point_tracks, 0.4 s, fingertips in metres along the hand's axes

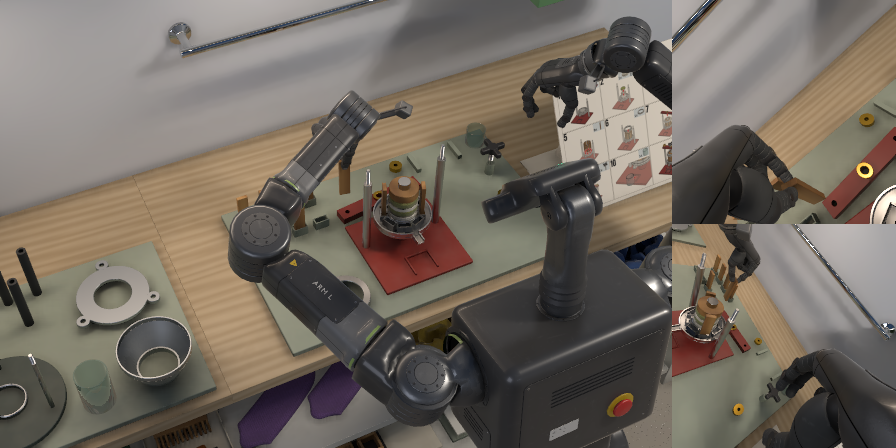R 391 -202 1731, 1 67 74, -82 -42 39, 43, tips 15 18 124, 23 76 125, 6 76 125, -9 40 66, -21 39 59. L 14 -125 1820, 1 69 73, 32 69 -65, 0, tips 15 -37 124, 16 -56 125, 6 -45 64, -10 -42 58, -22 -41 53. Base. Camera 1434, -1 -67 -74
0: (557.3, 62.0, 1.642)
1: (561.9, 120.4, 1.719)
2: (531.0, 107.5, 1.743)
3 thumb: (0.015, 0.018, 0.124)
4 index: (0.023, 0.076, 0.125)
5 middle: (0.006, 0.076, 0.125)
6 ring: (-0.009, 0.040, 0.066)
7 little: (-0.021, 0.039, 0.059)
10: (341.6, 110.9, 1.733)
11: (343.8, 162.0, 1.813)
12: (340.5, 155.4, 1.827)
13 thumb: (0.015, -0.037, 0.124)
14 index: (0.016, -0.056, 0.125)
15 middle: (0.006, -0.045, 0.064)
16 ring: (-0.010, -0.042, 0.058)
17 little: (-0.022, -0.041, 0.053)
base: (0.000, 0.000, 0.000)

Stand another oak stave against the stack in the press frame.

0: (557.6, 62.0, 1.641)
1: (562.1, 120.3, 1.718)
2: (531.3, 107.5, 1.743)
7 little: (-0.022, 0.039, 0.060)
10: (395.1, 89.1, 1.683)
11: (393.8, 143.7, 1.761)
12: (392.0, 136.8, 1.775)
13 thumb: (0.016, -0.044, 0.122)
14 index: (0.017, -0.050, 0.123)
16 ring: (-0.011, -0.042, 0.058)
17 little: (-0.021, -0.041, 0.053)
